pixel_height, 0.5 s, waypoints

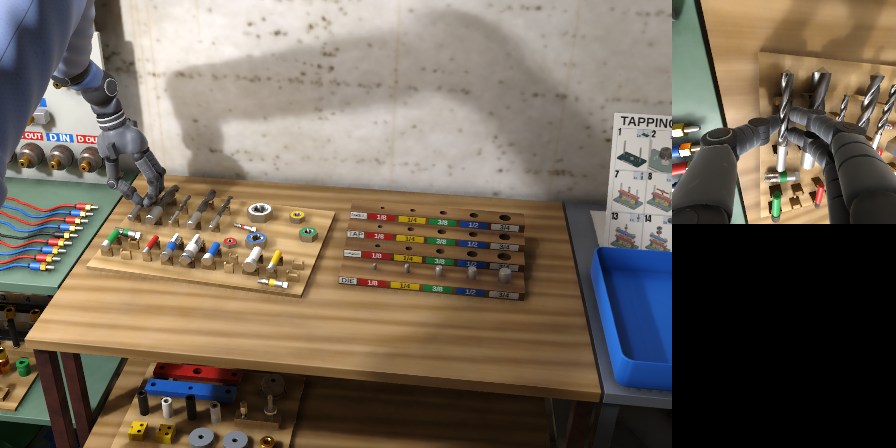R -423 923 1594, 25 97 -4, 95 -25 -20, 9, tips 0 -16 176, 15 15 177, -15 15 178. Base. Camera 967, 0 53 85, 100 -1 0

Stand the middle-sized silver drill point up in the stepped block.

R144184076502500500491t500519491i500485494m500485495 B500500500
